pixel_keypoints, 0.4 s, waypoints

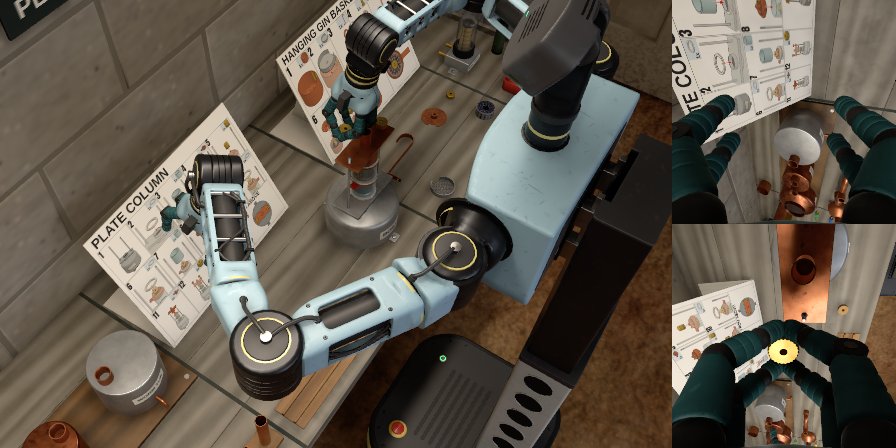R 19 -179 1364, -18 55 81, 79 58 -21, 0, tips 19 -6 130, 19 5 131, -19 4 131, -19 -7 131. L -248 22 1274, -32 42 85, 77 64 -3, 79, tips 19 48 131, 19 -47 131, -19 -48 131, -19 48 131. Base. Camera 1358, 0 -58 -82

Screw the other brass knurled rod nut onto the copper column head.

R517299503504367501517367506t500510495i500485492m500485492r500515492 L371472500380542500339491500t500500500i500500500m500500500r500500500
